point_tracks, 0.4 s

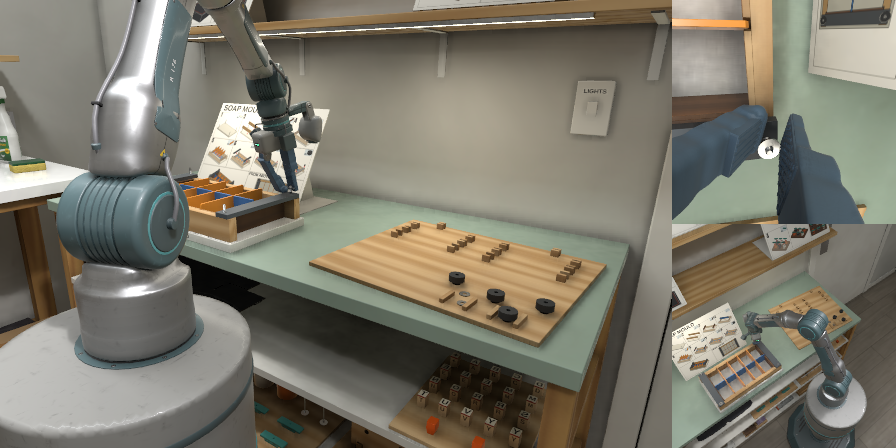R -110 -92 1156, 17 89 43, 77 -39 50, 16. Base. Camera 359, 1 -95 -30
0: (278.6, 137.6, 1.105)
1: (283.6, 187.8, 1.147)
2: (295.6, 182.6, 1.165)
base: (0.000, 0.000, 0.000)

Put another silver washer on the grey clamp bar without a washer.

0: (278.9, 138.3, 1.106)
1: (283.0, 188.8, 1.147)
2: (296.7, 182.9, 1.167)
